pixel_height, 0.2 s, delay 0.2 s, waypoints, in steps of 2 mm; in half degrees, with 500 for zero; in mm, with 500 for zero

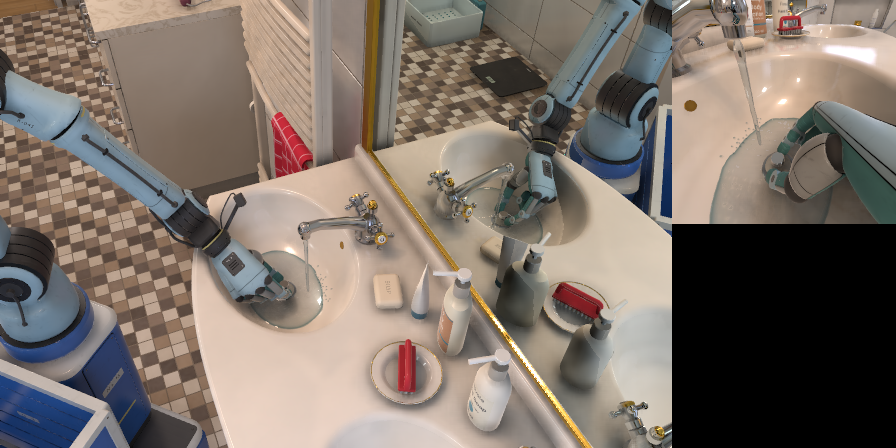R -117 1066 874, 49 83 27, 47 1 -88, 14, tips 22 33 147, 21 76 148, 7 53 74, -12 52 66, -26 50 60. Camera 1822, 0 71 71, 100 0 0

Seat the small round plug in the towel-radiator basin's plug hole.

R279280388500500498518t497488501i497515502m500499511r500497509l501497508
